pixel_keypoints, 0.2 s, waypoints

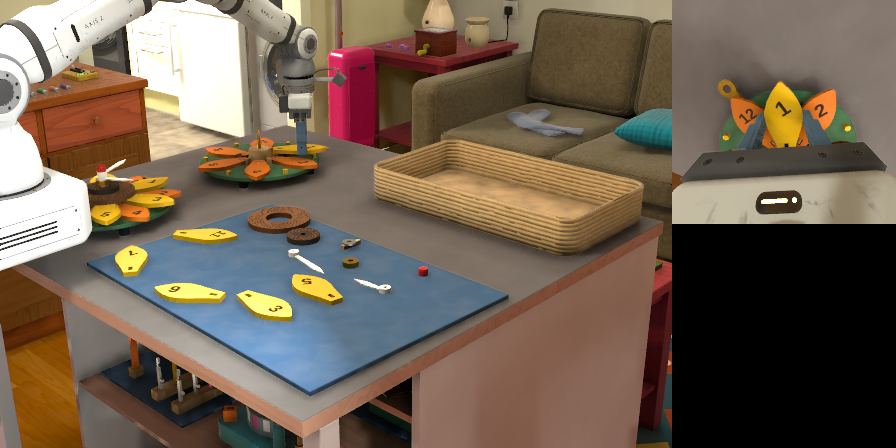R -73 -171 2025, 3 93 36, 2 36 -93, 52. Base. Camera 625, -2 -93 -36

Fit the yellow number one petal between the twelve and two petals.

R463305501466379499465391503 B500500500
